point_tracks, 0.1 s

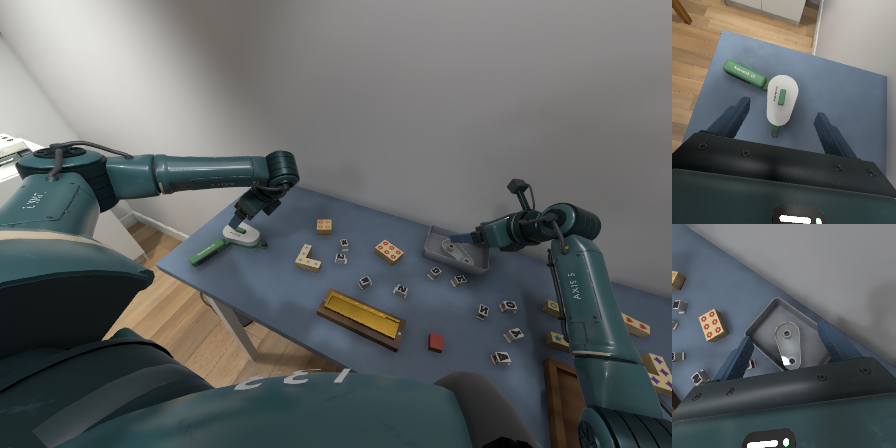R 335 20 620, -26 9 96, 91 -29 28, 90. L -229 -31 645, -58 36 73, 43 -63 65, 90. Base. Camera 1398, 0 -72 -69
0: (516.6, 227.4, 0.505)
1: (452.7, 237.9, 0.605)
2: (486.6, 224.6, 0.635)
10: (263.9, 189.9, 0.558)
11: (259.7, 199.1, 0.681)
12: (231.5, 224.6, 0.609)
base: (0.000, 0.000, 0.000)

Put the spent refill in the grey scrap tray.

0: (535.4, 228.4, 0.472)
1: (464.5, 239.5, 0.571)
2: (499.4, 225.3, 0.602)
10: (263.9, 189.8, 0.557)
11: (259.7, 198.9, 0.681)
12: (231.5, 224.5, 0.609)
